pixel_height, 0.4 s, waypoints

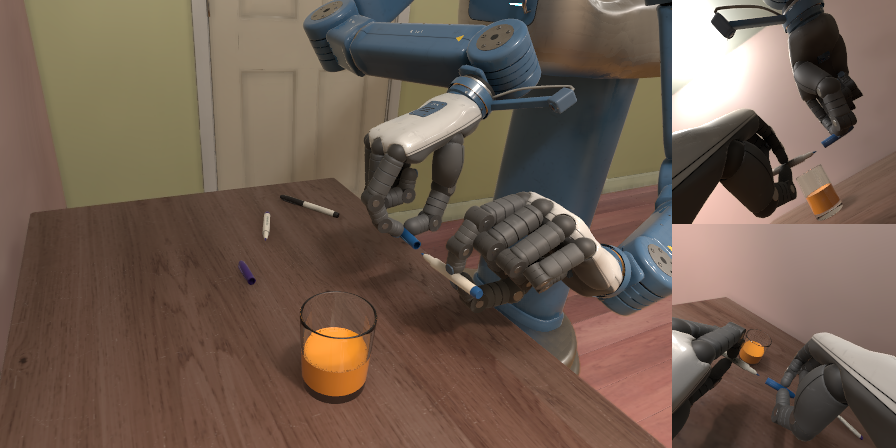R 99 289 557, -13 97 -20, -89 -20 -42, 0, tips 25 52 154, 26 78 157, 9 64 89, -14 60 80, -31 59 72. L 143 281 447, -88 34 -33, 31 94 15, 0, tips 25 -51 155, 27 -76 158, 9 -64 89, -15 -60 80, -31 -59 72. Camera 394, 3 44 90, 100 -6 0

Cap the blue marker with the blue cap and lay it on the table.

R398242100493499497500t500504499i501494496m500499500r500500500l501500500 L450277113500500500500t501494497i501506497m500500500r500499500l501500501
